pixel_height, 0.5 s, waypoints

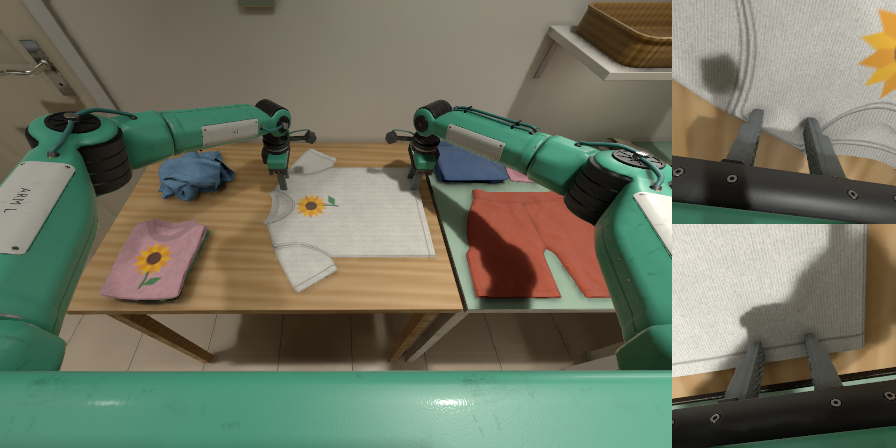R 234 586 603, -1 100 0, 0 0 100, 40. L -156 583 604, 0 100 0, 1 0 -100, 40. Base. Head 0 53. Camera 603, 0 80 60, 100 0 0

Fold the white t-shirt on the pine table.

R412181012 L284182011 B500500500 E499500
